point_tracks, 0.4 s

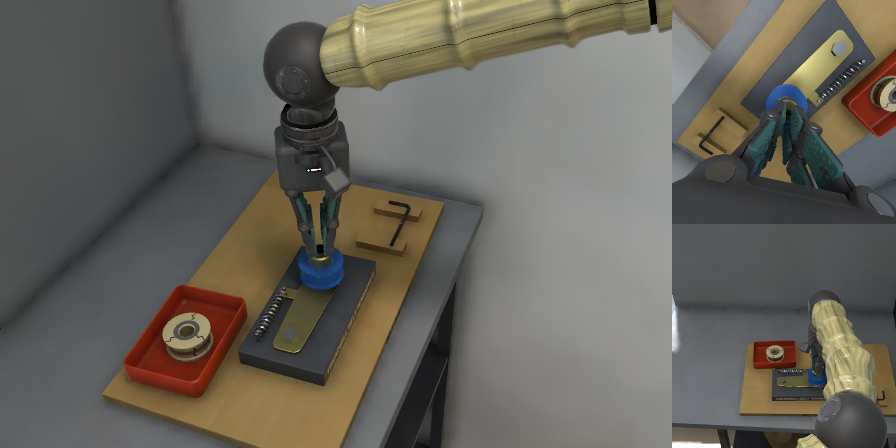R -22 12 848, 4 77 64, -99 10 -6, 8. Camera 660, -5 -77 -64
0: (311.0, 152.8, 0.771)
1: (328.5, 231.1, 0.848)
2: (306.0, 233.5, 0.847)

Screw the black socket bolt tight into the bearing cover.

0: (319.5, 154.4, 0.768)
1: (331.4, 237.5, 0.839)
2: (319.8, 231.0, 0.850)
